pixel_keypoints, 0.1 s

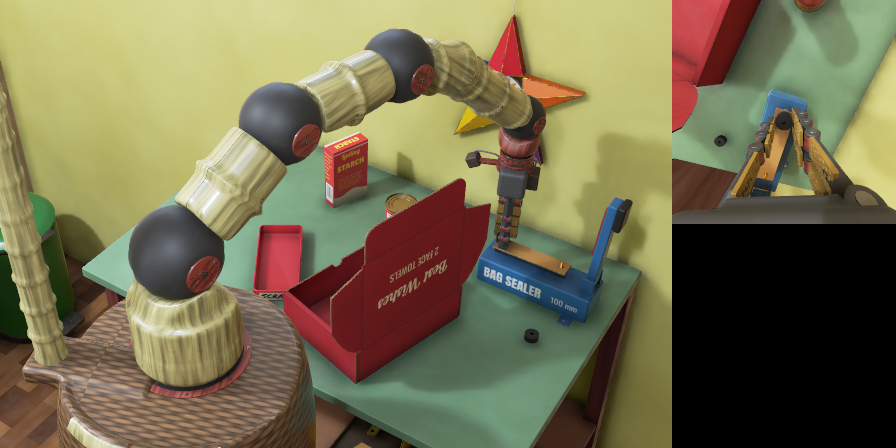R 336 19 2015, -1 77 64, 25 -62 75, 26. Base. Camera 1425, -1 -77 -64

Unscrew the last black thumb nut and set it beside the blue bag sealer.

R673442500669522501662503498 B500500500
